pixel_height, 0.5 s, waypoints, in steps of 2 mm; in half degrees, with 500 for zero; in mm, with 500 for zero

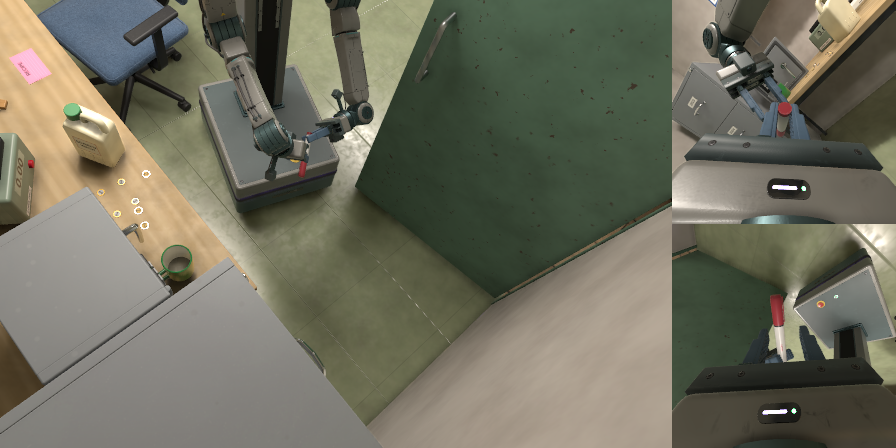R 93 1292 752, 38 89 26, -91 32 26, 44. L 126 1301 824, -79 -14 -60, -45 80 40, 16. Camera 2057, 15 91 39, 99 -16 0

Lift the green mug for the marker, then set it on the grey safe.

R267177383459509519551 L317143402524503504495
